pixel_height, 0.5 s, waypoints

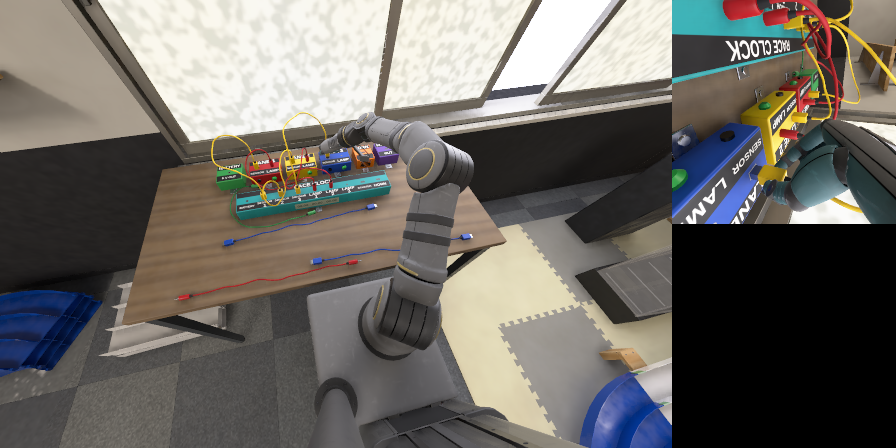R -31 551 654, -13 77 62, -97 2 -24, 4, tips 13 28 104, 13 51 105, 5 38 54. Base. Camera 625, 0 85 53, 100 0 0

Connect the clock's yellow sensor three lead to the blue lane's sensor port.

R326151073480501495496t501510497i501490497m500500500 B500500500
